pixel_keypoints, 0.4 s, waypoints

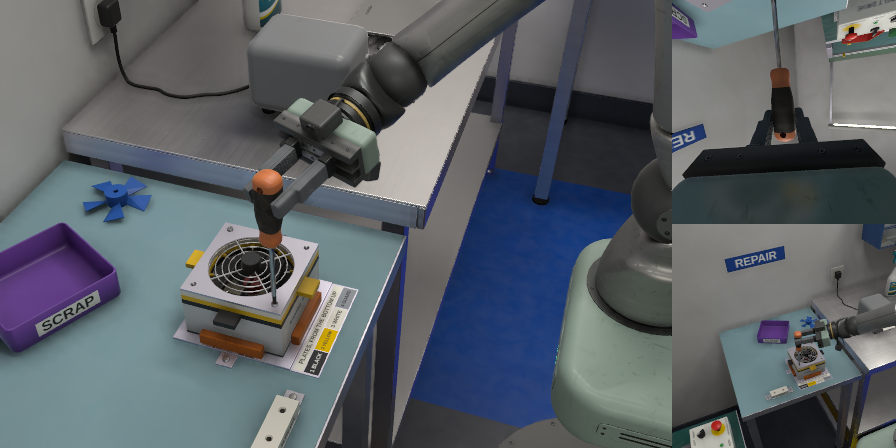R -71 -29 868, -63 65 -41, 76 43 -49, 30. Base. Camera 1586, 0 -76 -65

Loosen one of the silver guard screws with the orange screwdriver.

R495356508425458494439468512
